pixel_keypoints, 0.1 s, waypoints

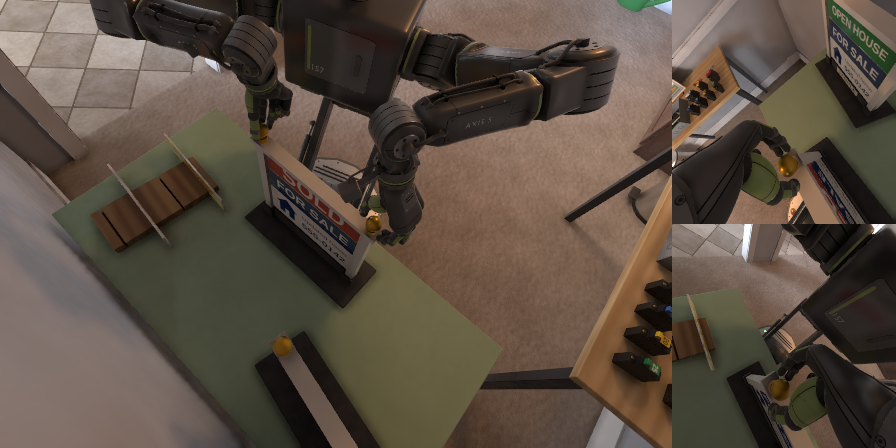R -157 -201 727, -17 70 69, 19 -66 72, 41, tips 15 19 124, 24 74 125, 7 75 125, -10 40 66, -21 39 60. L 74 -1 656, -34 19 92, -65 -76 -8, 41, tips 15 -19 125, 24 -75 126, 7 -75 126, -10 -40 66, -21 -39 59. Base. Camera 961, 10 -43 -90

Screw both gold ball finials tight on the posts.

R415270497427367505424347495t500500500i500499500m500500500r500500500l500500500 L576463516523487491553509511t500500500i500500500m500500500r500500500l499500500 B500500500
